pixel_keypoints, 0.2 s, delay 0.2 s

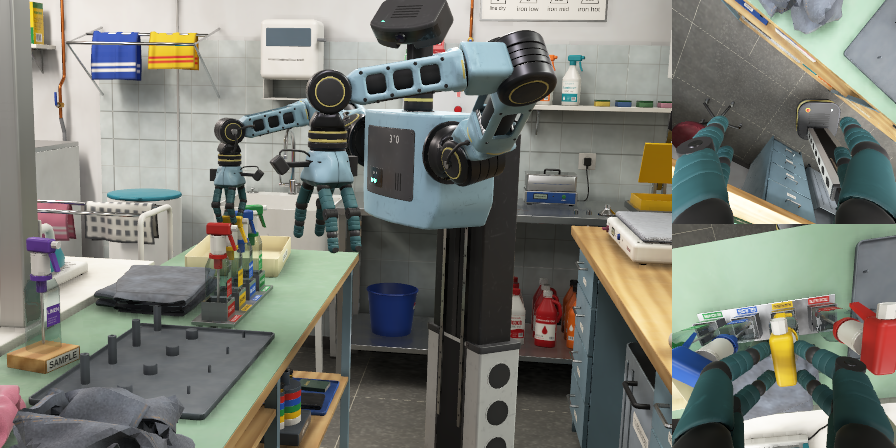R -272 -17 2214, -2 99 17, -29 15 -95, 21, tips 17 -20 131, 19 17 131, -19 21 131, -19 -16 131. L -15 18 1333, -2 99 17, -43 -16 89, 112, tips 19 66 131, 19 -66 131, -19 -66 131, -19 66 131. Base. Camera 599, 2 -99 -16

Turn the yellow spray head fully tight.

R400400520400465529399472510t501479500i500523500m500521500r500475500 L490401500472506500508527500 B500500500
